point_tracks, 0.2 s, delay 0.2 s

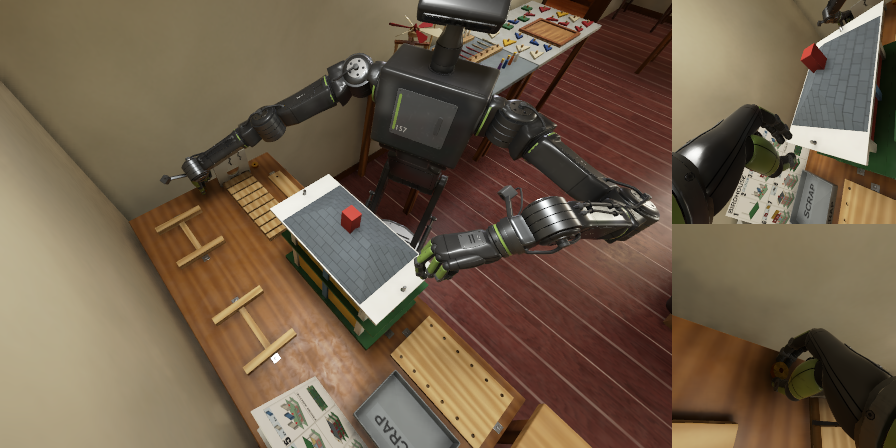R -540 -143 1214, -5 58 81, -43 -75 50, 22, tips 15 28 125, 24 66 125, 7 65 125, -10 40 61, -21 40 55. L 197 99 614, -22 70 68, 97 21 10, 21, tips 15 -29 124, 24 -64 126, 7 -65 125, -10 -41 66, -22 -39 60. Base. Camera 939, 4 -57 -82
0: (191.2, 165.8, 1.117)
1: (202.3, 191.2, 1.204)
2: (200.2, 184.0, 1.225)
3: (0.015, 0.028, 0.125)
4: (0.024, 0.066, 0.125)
5: (0.007, 0.065, 0.125)
6: (-0.010, 0.040, 0.061)
7: (-0.021, 0.040, 0.055)
10: (461.8, 231.7, 0.532)
11: (441.1, 273.6, 0.616)
12: (422.3, 269.7, 0.612)
13: (0.015, -0.029, 0.124)
14: (0.024, -0.064, 0.126)
15: (0.007, -0.065, 0.125)
16: (-0.010, -0.041, 0.066)
17: (-0.022, -0.039, 0.060)
base: (0.000, 0.000, 0.000)

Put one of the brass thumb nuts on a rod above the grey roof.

0: (190.6, 165.2, 1.114)
1: (201.4, 189.5, 1.205)
2: (200.0, 184.8, 1.219)
3: (0.016, 0.038, 0.122)
4: (0.023, 0.062, 0.124)
5: (0.006, 0.059, 0.123)
6: (-0.010, 0.041, 0.057)
7: (-0.021, 0.041, 0.052)
10: (463.9, 233.3, 0.530)
11: (442.7, 275.1, 0.614)
12: (423.9, 271.3, 0.609)
13: (0.015, -0.028, 0.124)
14: (0.024, -0.065, 0.126)
17: (-0.021, -0.039, 0.059)
